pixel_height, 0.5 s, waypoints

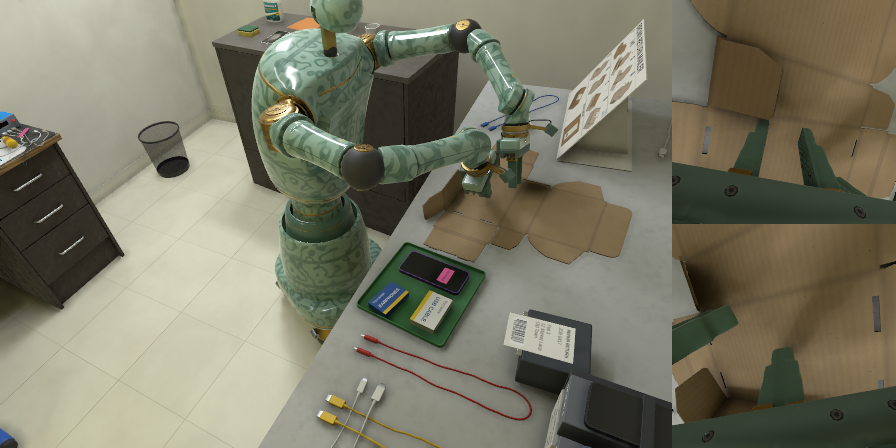R 318 785 960, 33 91 25, -50 40 -77, 0. L 397 775 985, 1 92 -40, -54 -34 -77, 33. Base. Camera 814, -7 66 75, 99 11 0

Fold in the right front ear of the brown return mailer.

R458177104489500510500 L497182033508503506467 B500500500
